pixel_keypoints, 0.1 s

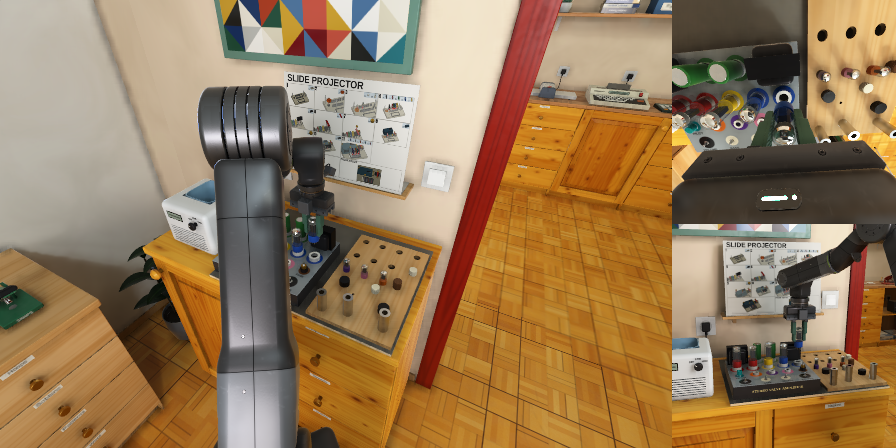R -62 15 880, 0 82 58, 89 27 -37, 28. Base. Camera 689, 0 -81 -58

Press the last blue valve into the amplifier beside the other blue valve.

R475458510474511503480514515 B500500500
